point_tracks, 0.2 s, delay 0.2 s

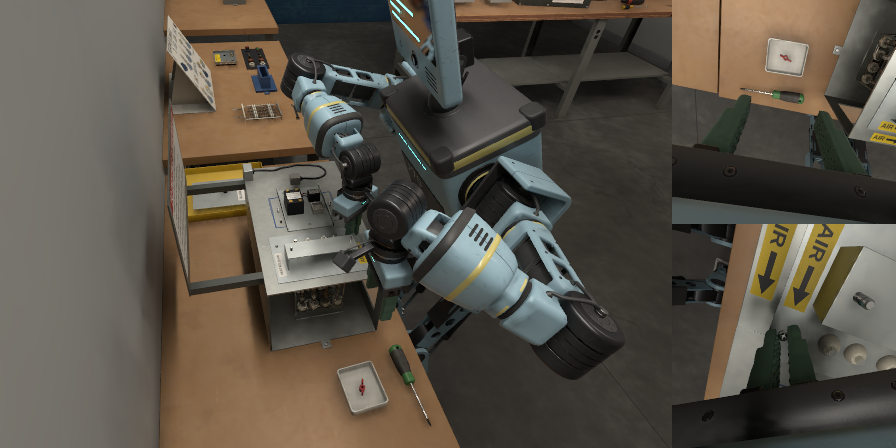R 40 19 1101, -5 75 66, -66 47 -58, 10. L 77 133 796, -6 74 67, -26 -66 71, 64. Base. Camera 1715, 6 -75 -66
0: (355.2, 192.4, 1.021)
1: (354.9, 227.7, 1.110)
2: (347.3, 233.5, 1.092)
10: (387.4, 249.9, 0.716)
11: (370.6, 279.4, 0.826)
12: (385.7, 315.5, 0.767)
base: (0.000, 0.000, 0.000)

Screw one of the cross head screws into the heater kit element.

0: (354.6, 192.6, 1.021)
1: (354.4, 231.5, 1.099)
2: (346.4, 230.6, 1.100)
10: (387.0, 250.6, 0.716)
11: (370.4, 280.0, 0.826)
12: (385.5, 316.2, 0.767)
